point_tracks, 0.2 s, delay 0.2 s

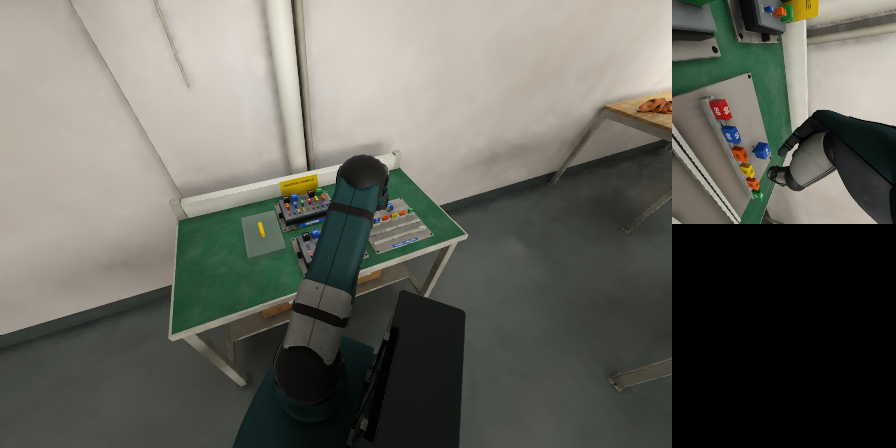R 211 -76 1057, 62 34 71, -38 -66 65, 10, tips 15 29 124, 15 64 125, 7 44 75. Base. Head -68 46. Camera 1618, 0 -69 -72
0: (370.1, 193.0, 0.972)
1: (386.7, 207.2, 1.047)
2: (383.2, 202.8, 1.067)
3: (0.015, 0.029, 0.124)
4: (0.015, 0.064, 0.125)
5: (0.007, 0.044, 0.075)
base: (0.000, 0.000, 0.000)
head: (-1.185, 0.804)

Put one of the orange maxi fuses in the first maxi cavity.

0: (370.5, 200.5, 1.006)
1: (386.4, 214.0, 1.081)
2: (383.0, 209.7, 1.100)
3: (0.015, 0.030, 0.124)
4: (0.015, 0.065, 0.125)
5: (0.007, 0.044, 0.074)
base: (0.000, 0.000, 0.001)
head: (-1.182, 0.804)
